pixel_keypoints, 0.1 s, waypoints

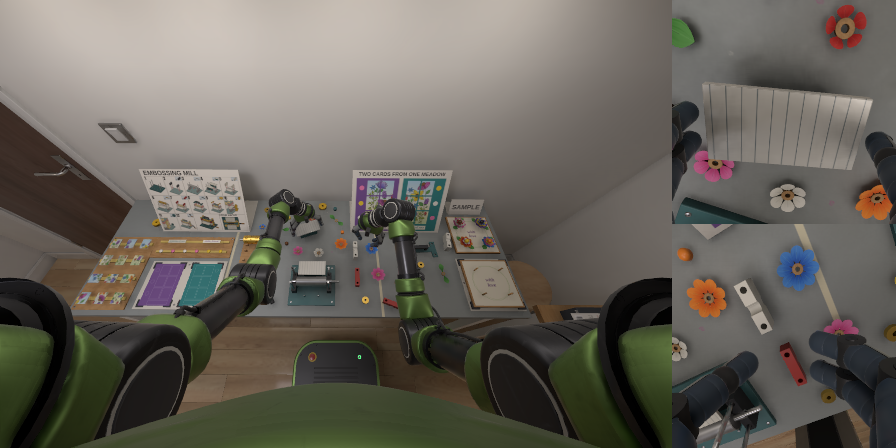R 120 61 870, 0 54 84, 93 31 -20, 36, tips 0 -27 145, 12 26 147, -12 26 146. L -132 17 1029, 0 54 84, 94 -29 19, 120, tips 0 69 146, 12 -68 147, -12 -68 147. Base. Head 0 57. Camera 938, 0 -54 -84

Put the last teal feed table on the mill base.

R534497500522517501538526499t500500500i500500500m500499500 L467481499483498498458510501t500494500i500506500m500506500 B500499500 E498500
